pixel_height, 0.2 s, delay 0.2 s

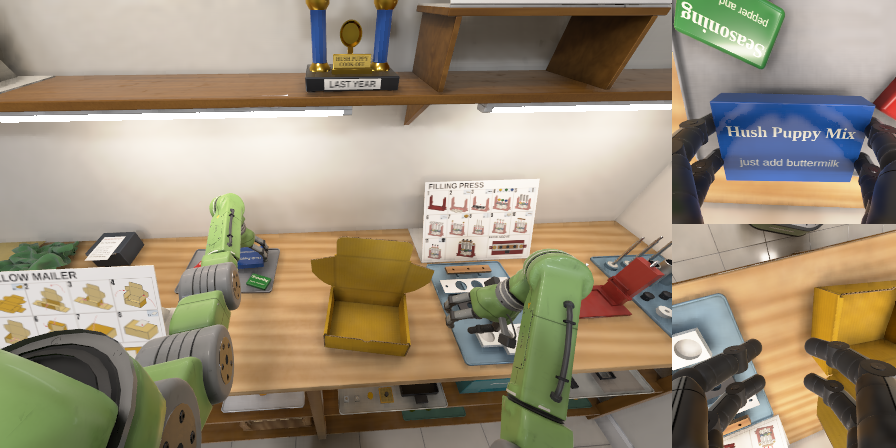R 307 587 307, -25 95 18, -96 -27 12, 37, tips 19 -27 146, 18 26 146, -18 26 146, -18 -26 146. L -322 711 618, -1 99 12, -100 0 -9, 120, tips 19 75 146, 18 -62 147, -18 -62 147, -18 74 146. Base. Camera 753, 0 67 75, 100 0 0

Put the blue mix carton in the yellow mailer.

R460319166500500500499t500501501i500500500m500499500r500500500 L246251109498500499485t500478506i500530501m500530501r500473506 B500500500
